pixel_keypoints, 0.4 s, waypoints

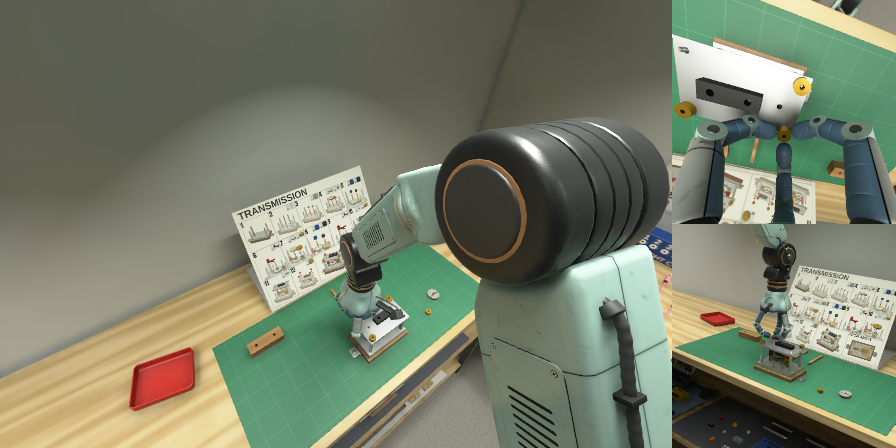R 52 234 698, 0 75 66, -93 25 -28, 20, tips 0 -18 133, 15 9 132, -16 9 133. Base. Camera 724, 0 -75 -66

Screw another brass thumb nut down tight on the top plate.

R523599499522633509519651491t500505500i496497500m505497500 B500500500
